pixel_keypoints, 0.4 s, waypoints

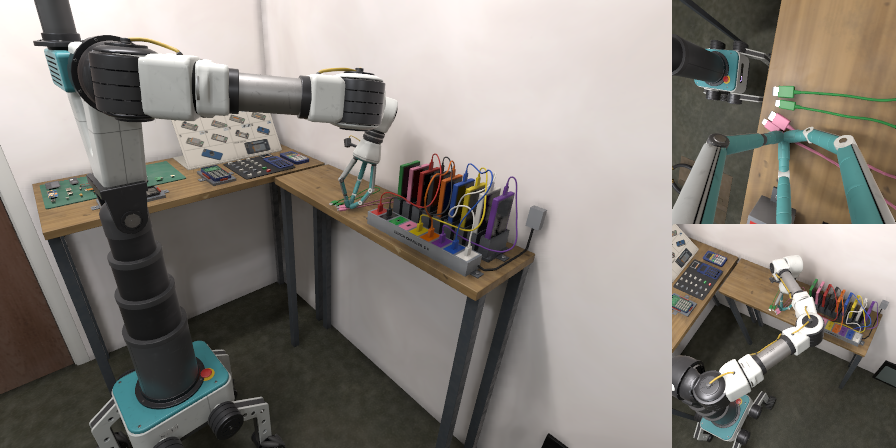R 44 -59 1162, -30 89 35, 90 13 42, 0, tips 0 -6 198, 5 3 198, -5 3 197. Base. Camera 1358, 0 -88 -47

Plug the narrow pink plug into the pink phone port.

R515418495499473490507475495t500495501i506503502m496503503
